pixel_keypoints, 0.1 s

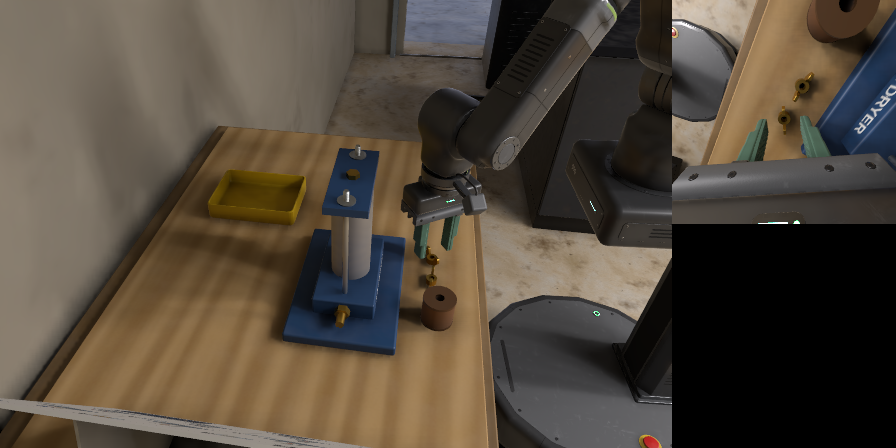R 159 35 854, 0 78 63, -92 24 -30, 40. Base. Camera 1408, 0 -78 -62

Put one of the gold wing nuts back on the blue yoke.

R604454513611536511579548513 B500500500
